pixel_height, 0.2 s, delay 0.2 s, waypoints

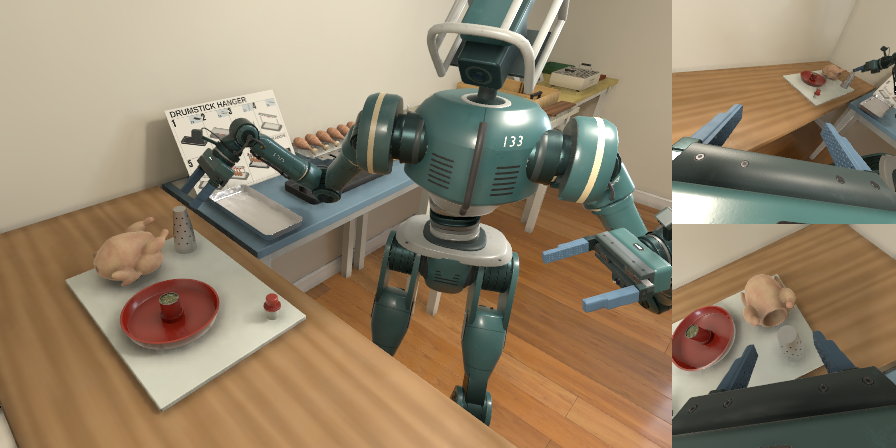R -344 530 970, -62 69 -36, -50 0 86, 78. L 386 419 541, -94 33 -9, -9 1 100, 110. Base. Camera 693, 2 52 85, 100 -4 0

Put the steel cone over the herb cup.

R189196159500500500500 L569277274 B500500500
